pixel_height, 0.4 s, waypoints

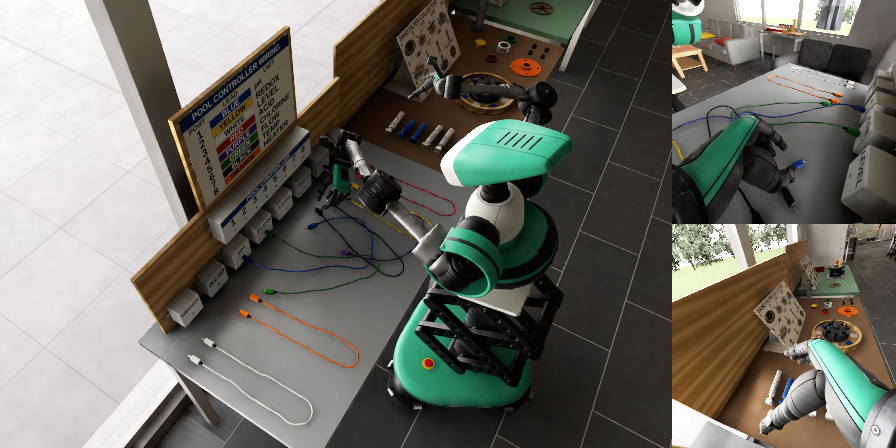R 288 1090 1437, -60 71 37, 52 0 85, 96, tips 15 -12 123, 21 106 124, 4 106 125, -13 107 122, -28 104 102. L -50 1254 1055, -59 77 -22, -35 1 94, 14, tips 15 -26 124, 15 -68 126, 7 -44 75, -9 -40 66, -21 -39 60. Base. Camera 1353, 0 79 61, 100 0 0

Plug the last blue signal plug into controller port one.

R418087263500500500500t500500500i500500500m500500500r500500500l500500500 L320206068501501501499t500501500i500500500m500500499r500500500l500500500 B500500500
